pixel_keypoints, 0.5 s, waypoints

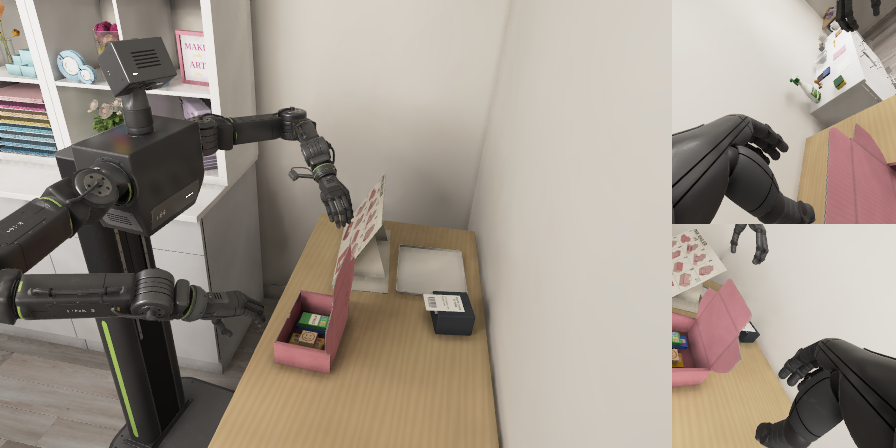R -187 201 930, 27 75 60, 86 -47 20, 50, tips 13 8 104, 18 70 105, 4 71 105, -10 71 102, -23 72 91. L -1 -8 1211, 21 94 27, -31 -20 93, 57, tips 13 -4 105, 18 -75 106, 4 -74 105, -11 -74 102, -22 -73 92. Base. Camera 979, 3 -87 -50

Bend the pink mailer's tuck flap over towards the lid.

R381589499392661500421637499t500500500i500500500r500500500l500500501 L489427499494490502504499496t500501500i500500500m500500500r500500500l499497499 B476416655
